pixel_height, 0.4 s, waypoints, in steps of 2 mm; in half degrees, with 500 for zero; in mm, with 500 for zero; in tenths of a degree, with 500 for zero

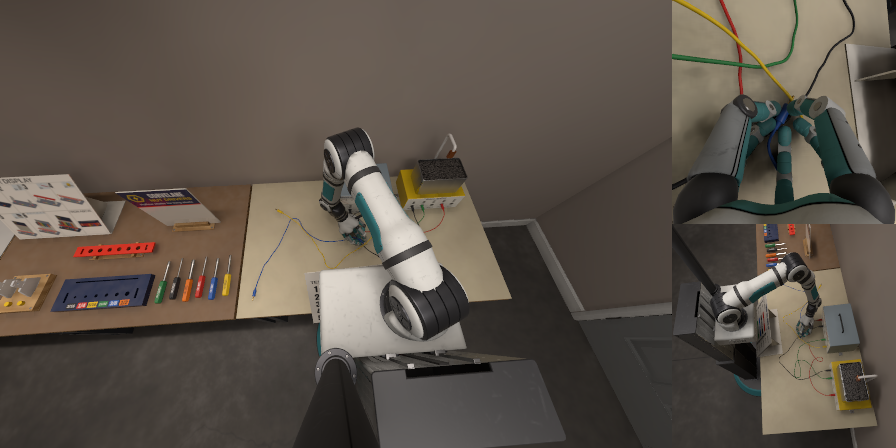R 114 970 416, 55 76 -35, -70 20 -68, 23, tips 0 -20 147, 19 -6 147, 12 17 147, -10 16 146, -17 -7 146. Base. Camera 1792, 0 89 45, 100 0 0

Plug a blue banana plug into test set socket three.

R359238410499499500485t500509500i492503500m494492499r503494500l501502500 B500500500
